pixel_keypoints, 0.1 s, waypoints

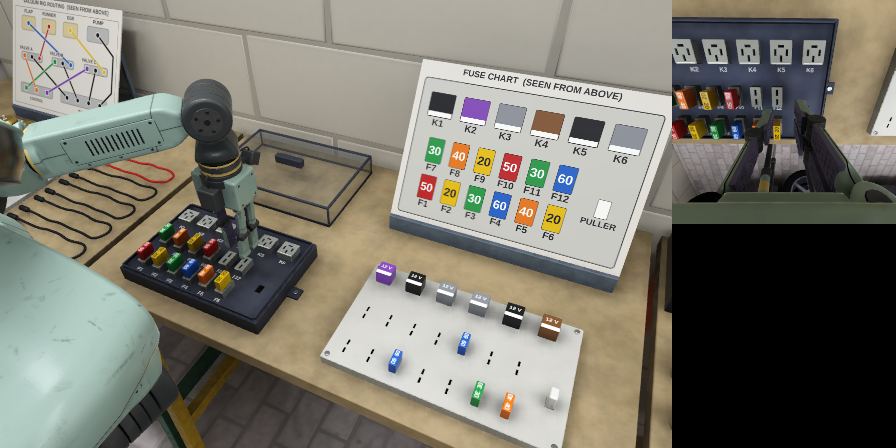R -166 28 862, 5 76 65, 89 27 -38, 26. Base. Camera 675, -5 -75 -65

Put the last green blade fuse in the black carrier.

R407447485408527486431538485 B500500500
